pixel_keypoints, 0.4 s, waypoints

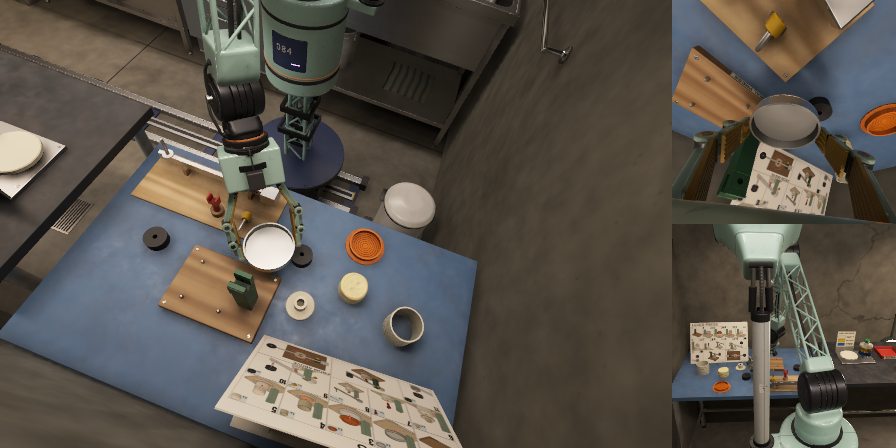R -159 49 784, 8 85 52, 94 -24 25, 121. Camera 830, 13 -46 -88

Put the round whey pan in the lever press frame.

R368478461349555466409539459
